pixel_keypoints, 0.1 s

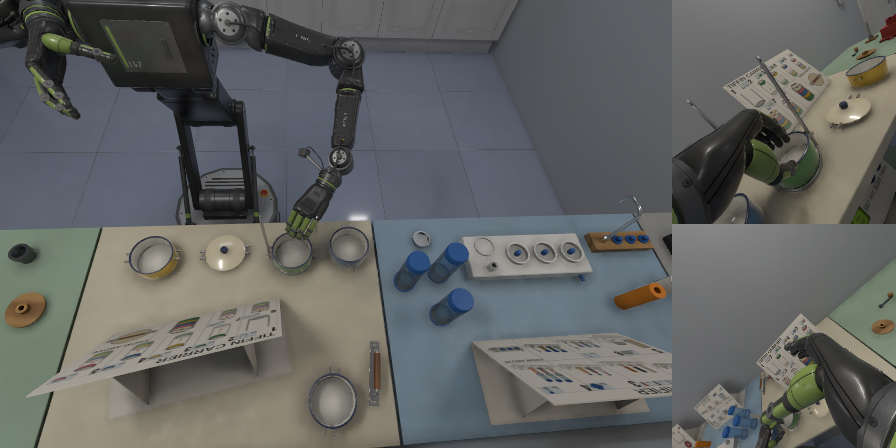R -443 -256 600, 87 48 7, -44 85 -29, 96, tips 15 -12 123, 21 106 124, 4 106 125, -13 107 122, -28 104 102. L -113 10 932, -38 74 56, 38 -43 82, 29, tips 15 -25 124, 21 -69 125, 4 -69 126, -12 -69 122, -27 -71 109. Base. Camera 1764, 7 -48 -87

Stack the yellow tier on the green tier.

R191234500274252500232322500t500500500 L474441505465486510456500500t500506500i500495500m500495500r500495500l500495500 B500500500
